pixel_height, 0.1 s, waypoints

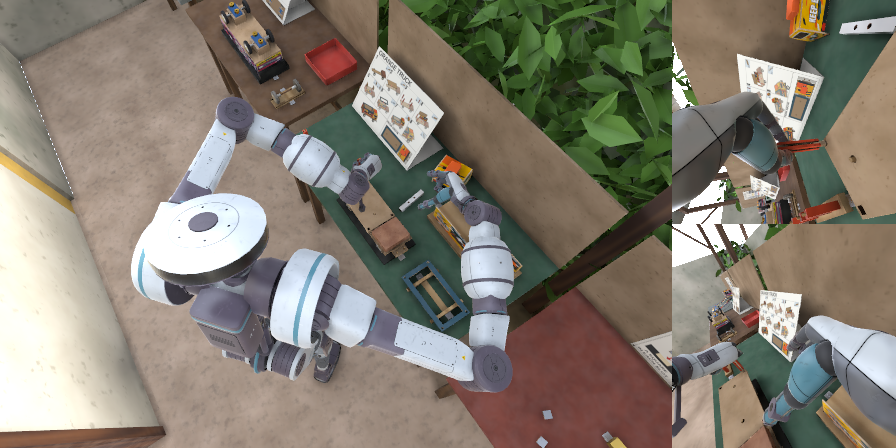R 201 1334 725, -73 64 24, 31 -1 95, 79, tips 21 -10 153, 22 125 154, 8 54 93. L -32 1410 898, -39 64 67, -84 5 -54, 1, tips 22 -44 153, 24 -74 154, 9 -55 79. Base. Camera 1574, -8 91 41, 100 9 0

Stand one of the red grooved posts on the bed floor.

R426189239500499499501i501501500m500500500 L359162156500500500499t503486496i503514496m500500500 B500500500
